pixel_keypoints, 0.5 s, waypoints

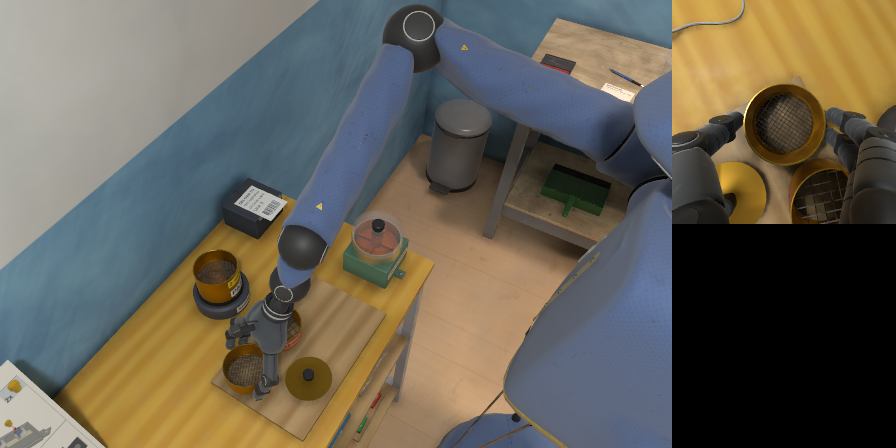R -185 300 1230, -38 73 57, -45 -69 58, 107, tips 0 -65 177, 15 65 178, -15 64 178. Camera 1999, 0 -65 -76

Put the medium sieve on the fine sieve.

R430658501422743505403678497t500507500i500488500m500492500
